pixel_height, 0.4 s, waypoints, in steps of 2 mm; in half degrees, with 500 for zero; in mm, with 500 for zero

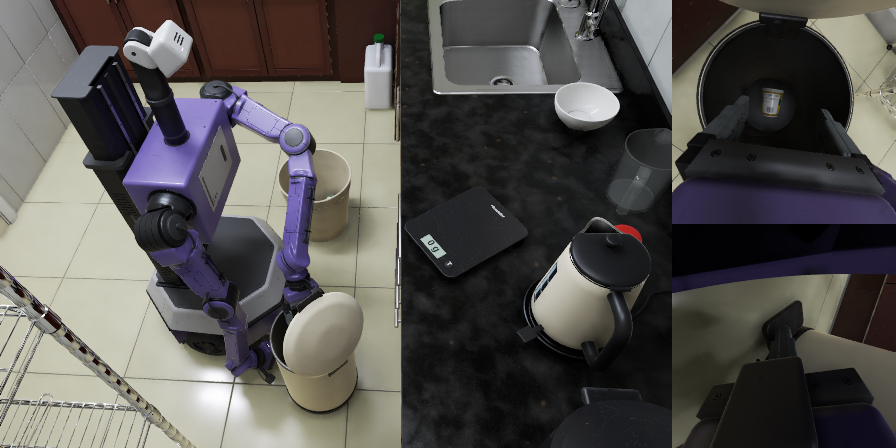R -282 1679 752, 69 57 45, 39 -81 44, 0. L -169 1330 680, 13 86 -49, -89 -12 -45, 94. Camera 1707, -5 79 61, 100 7 0

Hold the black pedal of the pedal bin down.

R288349011499500502500 L304304200500500500500
